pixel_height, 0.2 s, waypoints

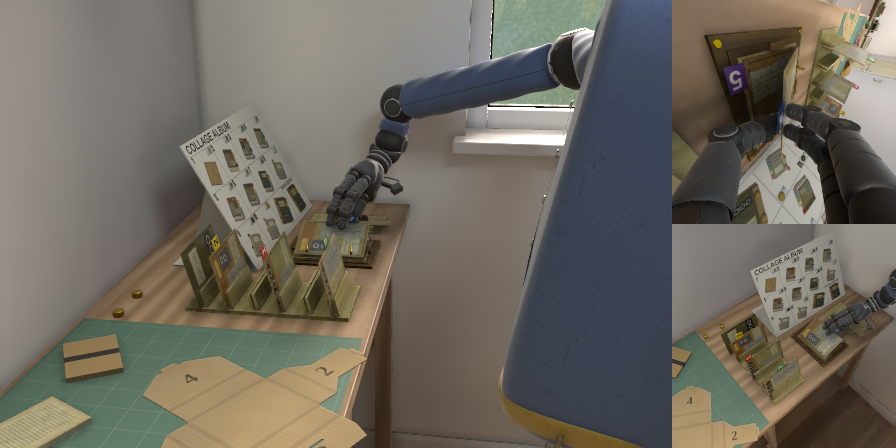R -5 600 1618, -48 51 -71, -11 -84 -53, 0, tips 0 -11 176, 15 10 177, -15 9 178. Base. Camera 654, -1 35 94, 100 2 0

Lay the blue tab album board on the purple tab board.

R338224049514504491500t500509496i500492497m500490496 B500500500
